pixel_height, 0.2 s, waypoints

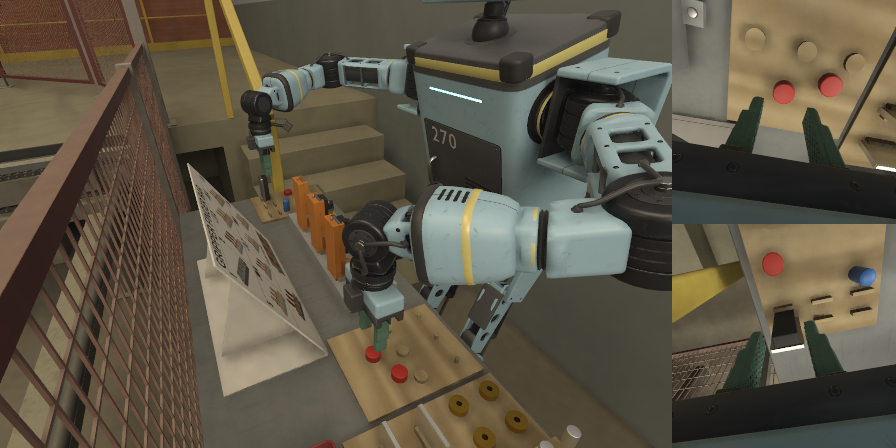R -243 442 1075, 0 100 -1, 41 -1 -91, 42. L 43 482 425, 1 100 0, 39 -1 -92, 42. Base. Camera 546, -2 52 85, 100 4 0

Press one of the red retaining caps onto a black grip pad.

R265176079500500500500 L371332064 B500500500
